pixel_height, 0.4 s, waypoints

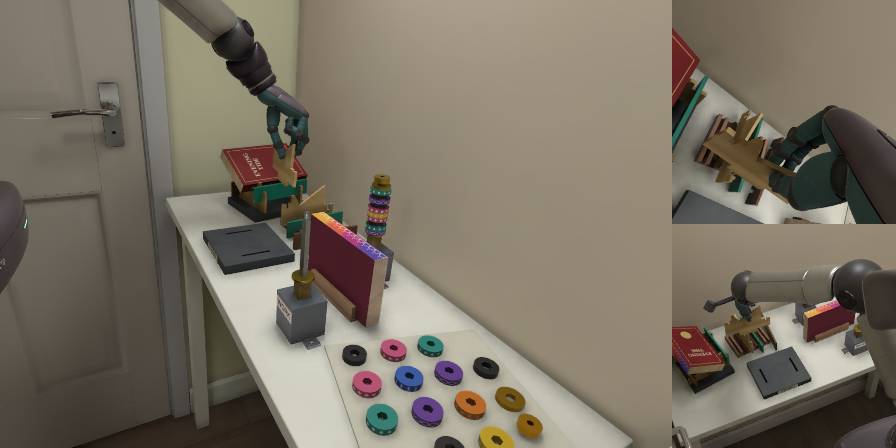R -86 227 867, 3 98 -17, 90 5 44, 1, tips 15 39 124, 24 55 125, 6 55 125, -10 42 56, -22 42 51. Camera 414, 3 40 91, 100 -8 0

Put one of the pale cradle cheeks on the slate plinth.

R277162174499556499499t502513495i498492497m500493497r500499501l501499501
